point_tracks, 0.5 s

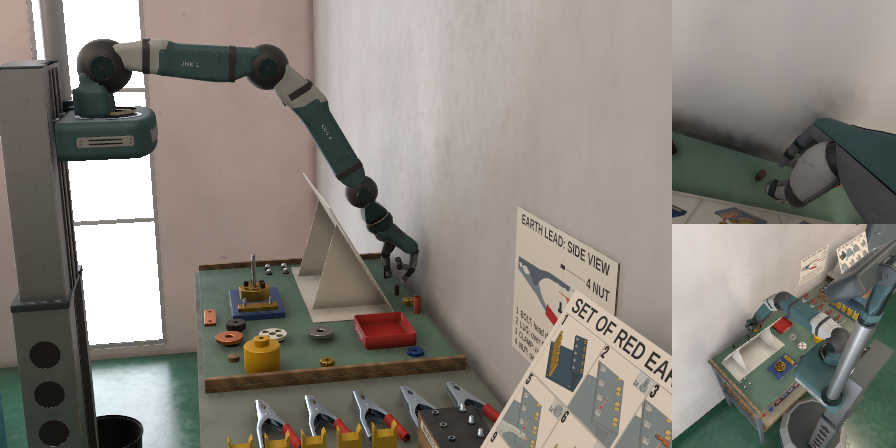R 150 122 1966, -11 89 45, 98 18 -10, 12, tips 15 28 124, 15 66 125, 6 43 74. Base. Camera 685, -1 -97 -25
0: (404.0, 229.6, 1.912)
1: (390.1, 272.1, 1.967)
2: (403.1, 274.4, 1.964)
3: (0.015, 0.028, 0.124)
4: (0.015, 0.066, 0.125)
5: (0.006, 0.043, 0.074)
base: (0.000, 0.000, 0.000)

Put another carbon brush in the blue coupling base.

0: (403.9, 235.6, 1.929)
1: (390.1, 277.6, 1.984)
2: (403.0, 279.9, 1.981)
3: (0.015, 0.027, 0.124)
5: (0.007, 0.044, 0.073)
